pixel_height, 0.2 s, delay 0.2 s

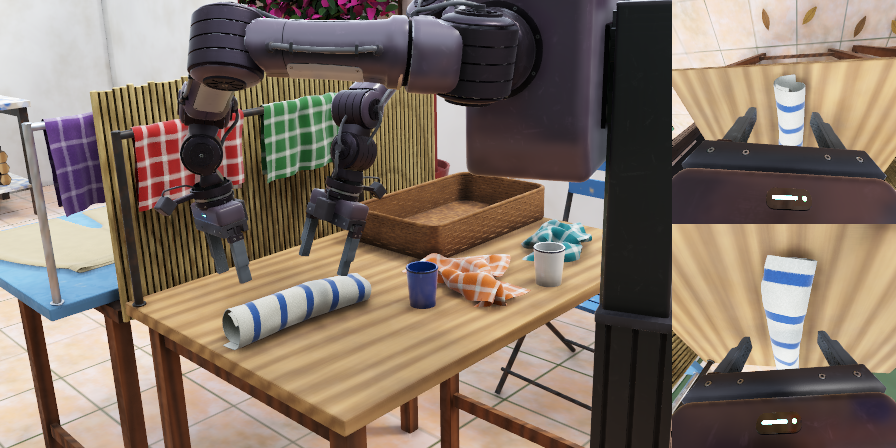R -48 481 1341, -31 94 -12, 68 13 -72, 95. L -199 447 1215, 15 99 -1, -55 9 83, 78. Camera 583, -2 29 96, 100 5 0

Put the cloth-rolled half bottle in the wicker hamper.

R323258103 L216266156515519492494
